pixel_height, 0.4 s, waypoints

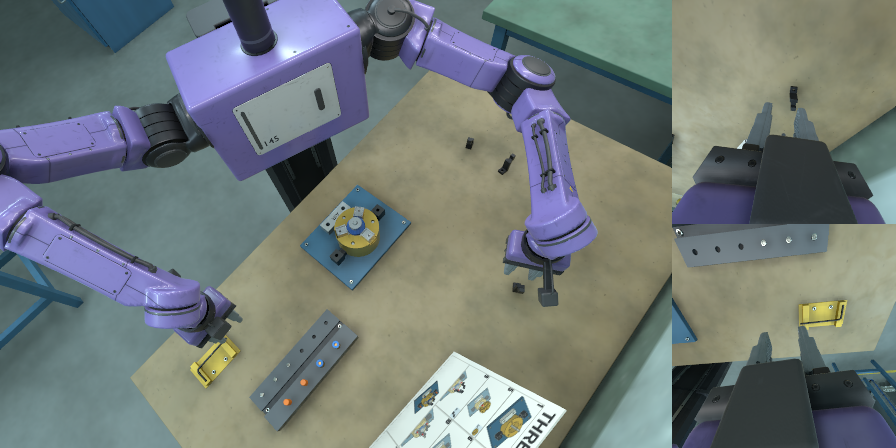R -340 767 144, 0 100 0, -60 0 -80, 40. L 246 783 242, 0 100 1, 96 1 -29, 34. Base. Camera 898, -14 90 42, 99 15 0

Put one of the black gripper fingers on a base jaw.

R226326131 L525277077499491499500 B500500500
